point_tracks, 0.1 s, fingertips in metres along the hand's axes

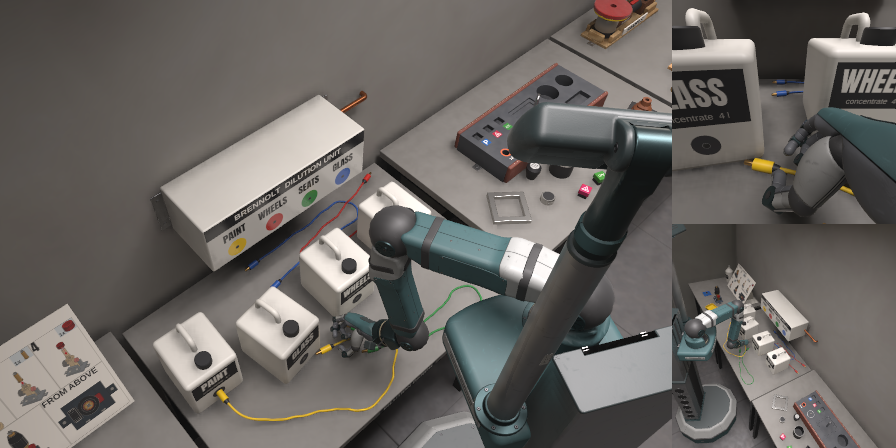R -1 306 1586, -59 66 45, -38 -73 57, 13, tips 17 27 106, 17 67 107, 6 44 74. Base. Camera 1469, 0 -61 -79
0: (363.9, 315.1, 1.531)
1: (337.3, 348.7, 1.576)
2: (332.4, 337.9, 1.595)
3 thumb: (0.017, 0.027, 0.106)
4 index: (0.017, 0.067, 0.107)
5 middle: (0.006, 0.044, 0.074)
base: (0.000, 0.000, 0.000)

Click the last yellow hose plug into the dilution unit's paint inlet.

0: (355.6, 318.6, 1.546)
1: (329.4, 351.3, 1.592)
2: (325.3, 342.6, 1.607)
3 thumb: (0.018, 0.032, 0.104)
4 index: (0.018, 0.061, 0.105)
5 middle: (0.006, 0.044, 0.073)
